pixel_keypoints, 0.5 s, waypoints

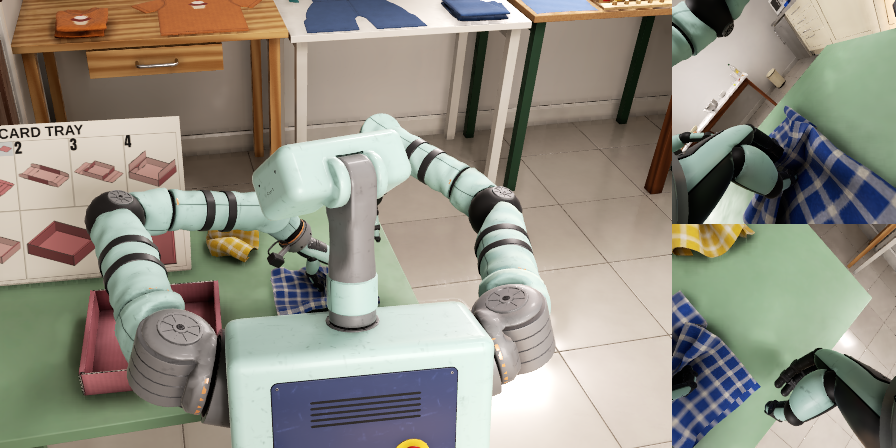R 76 22 1562, 11 98 -17, -14 18 97, 18, tips 13 24 105, 18 55 105, 3 54 106. L -22 121 1505, -2 82 58, -99 8 -14, 1, tips 12 -34 102, 17 -48 104, 4 -48 104. Base. Camera 972, 3 -82 -57

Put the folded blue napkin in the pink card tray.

R530428500539513502535518498t500500500i500501500m500500500 L488509495483586495491585495t502490496i500508497m500504498
